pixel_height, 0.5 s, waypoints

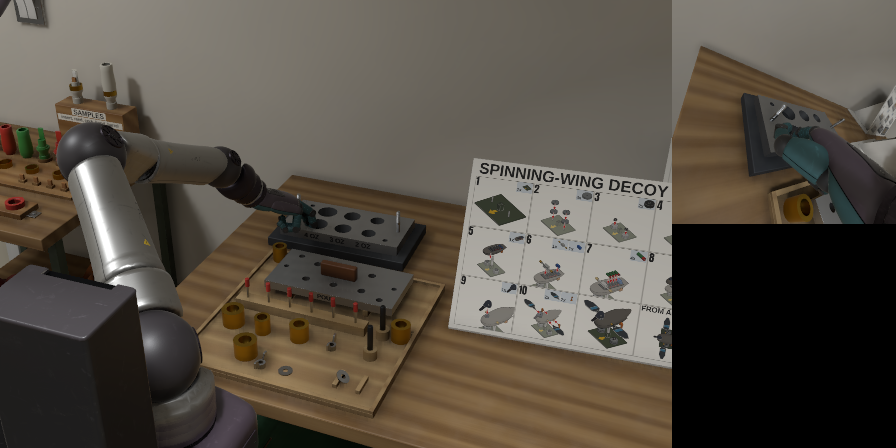R -118 913 1549, 6 100 4, 86 -7 50, 6, tips 51 87 77, 19 109 121, 10 108 123, -10 40 58, -14 33 65. Base. Camera 943, -1 49 87, 100 1 0

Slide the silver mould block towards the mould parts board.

R267239028499496500494t500500500i504470504m499476501r499497501l501502497 B500500500
